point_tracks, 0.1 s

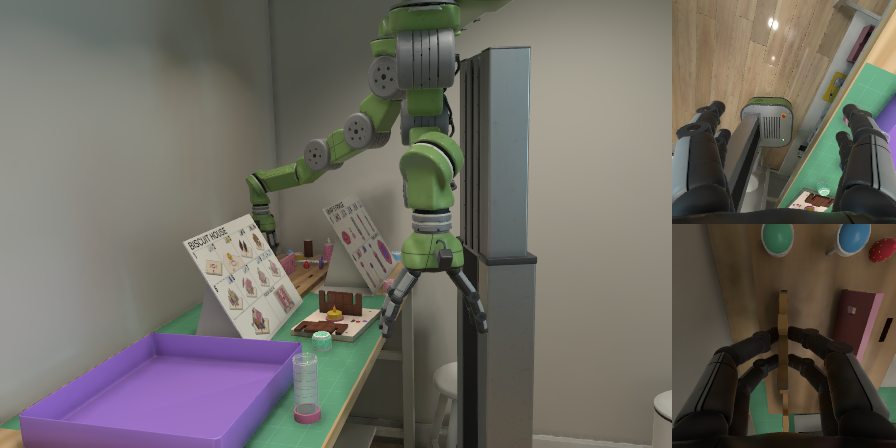R -245 113 1951, 4 99 16, 97 0 -25, 2, tips 19 -9 146, 18 9 146, -18 8 146, -18 -10 146. L 151 157 903, 3 99 16, -100 4 -4, 126, tips 18 74 147, 18 -74 147, -18 -74 147, -18 74 147. Base. Camera 496, -3 -99 -16
0: (260.7, 221.5, 1.931)
1: (259.9, 256.3, 1.954)
2: (266.0, 256.4, 1.948)
3: (0.019, -0.009, 0.146)
4: (0.018, 0.009, 0.146)
5: (-0.018, 0.008, 0.146)
6: (-0.018, -0.010, 0.146)
10: (430.8, 248.0, 0.883)
11: (385.1, 324.9, 0.900)
12: (477.1, 320.4, 0.906)
13: (0.018, 0.074, 0.147)
14: (0.018, -0.074, 0.147)
15: (-0.018, -0.074, 0.147)
16: (-0.018, 0.074, 0.147)
base: (0.000, 0.000, 0.000)

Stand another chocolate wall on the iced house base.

0: (260.7, 222.8, 1.928)
1: (260.2, 257.5, 1.952)
2: (265.8, 257.6, 1.948)
3: (0.019, 0.004, 0.140)
4: (0.018, -0.009, 0.137)
5: (-0.018, -0.012, 0.135)
6: (-0.018, 0.010, 0.136)
10: (430.8, 248.2, 0.883)
11: (385.1, 325.1, 0.900)
12: (477.1, 320.6, 0.906)
